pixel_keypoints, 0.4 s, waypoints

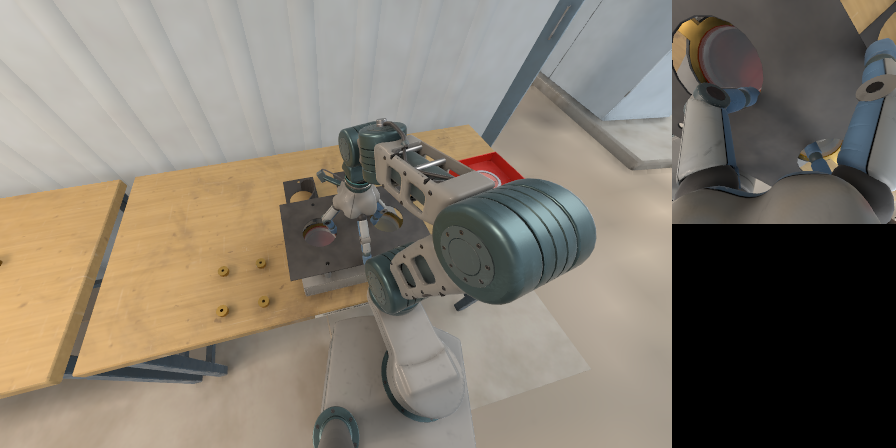R 48 2 656, 0 57 82, 97 -20 14, 89, tips 0 -54 157, 119 0 142, 0 54 157, -118 0 143. Base. Head 7 55. Camera 685, 0 -57 -82

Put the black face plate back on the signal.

R520459507500507507532497504t500525494i493500505m500461488r505500504 B500500500 E500500
